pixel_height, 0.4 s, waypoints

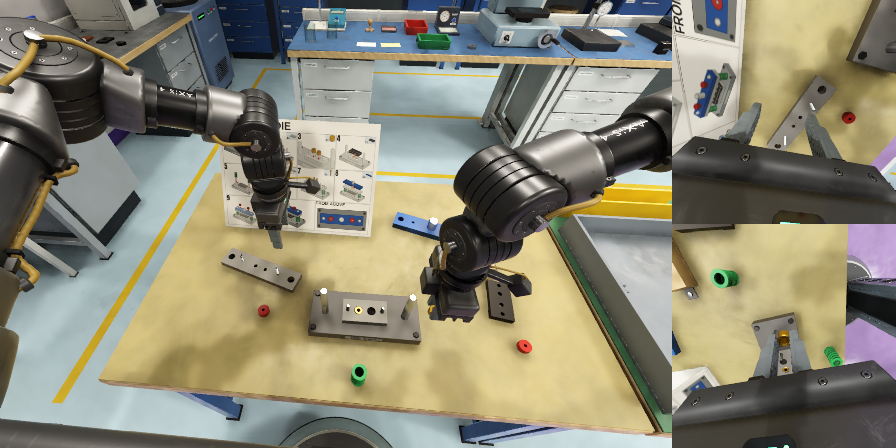R 183 493 225, 0 100 1, -8 1 -100, 17. L -131 517 427, 0 100 0, -8 0 -100, 62. Base. Camera 629, 0 75 66, 100 0 0

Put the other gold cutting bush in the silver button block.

R390291161500500500484 L280231112 B500500500
